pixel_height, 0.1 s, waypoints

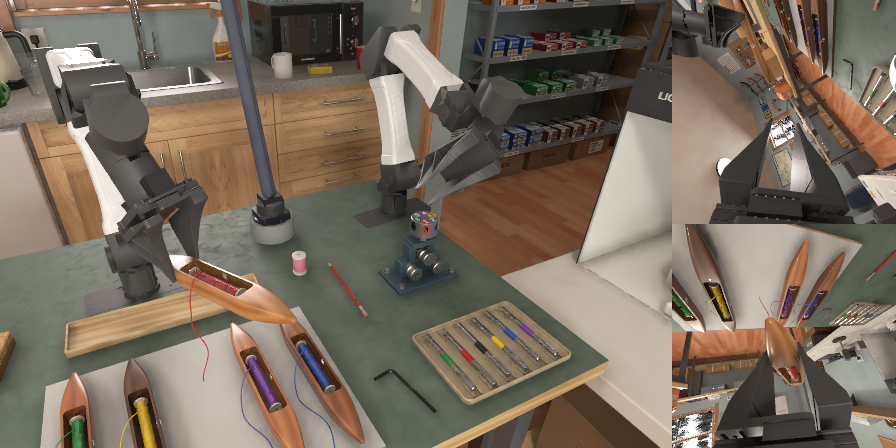R -210 357 491, 51 78 -35, 64 -7 77, 34. L 145 326 650, -53 18 -83, 62 75 -24, 30. Camera 546, 0 51 86, 100 1 0

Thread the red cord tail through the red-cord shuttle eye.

R201223248488453478495 L384197244455534467501
